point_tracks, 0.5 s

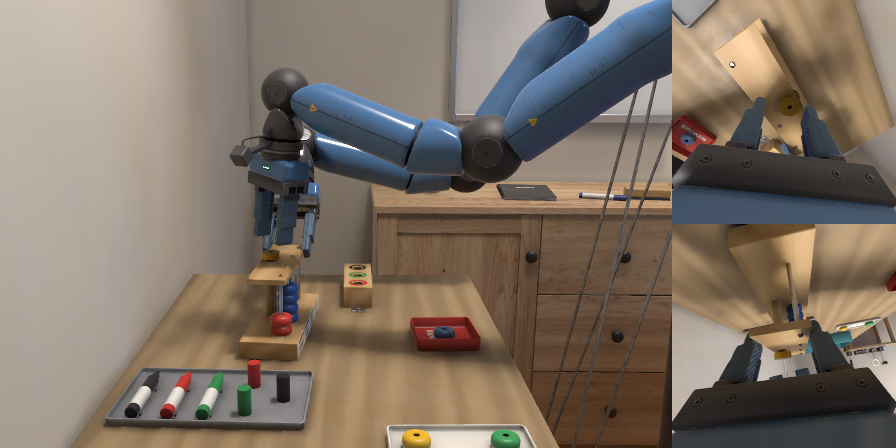R -85 41 1285, -8 85 -52, 99 2 -11, 58. L -100 14 1190, -10 96 25, -67 -25 70, 46. Base. Camera 1213, 0 -97 -22
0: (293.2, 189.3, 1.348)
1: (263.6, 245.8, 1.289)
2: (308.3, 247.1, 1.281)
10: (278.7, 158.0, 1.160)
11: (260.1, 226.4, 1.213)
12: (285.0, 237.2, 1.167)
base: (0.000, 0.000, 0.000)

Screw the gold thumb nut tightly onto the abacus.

0: (275.3, 189.3, 1.348)
1: (248.4, 246.0, 1.289)
2: (286.2, 247.0, 1.282)
10: (318.0, 151.9, 1.112)
11: (273.9, 208.5, 1.171)
12: (296.9, 231.0, 1.131)
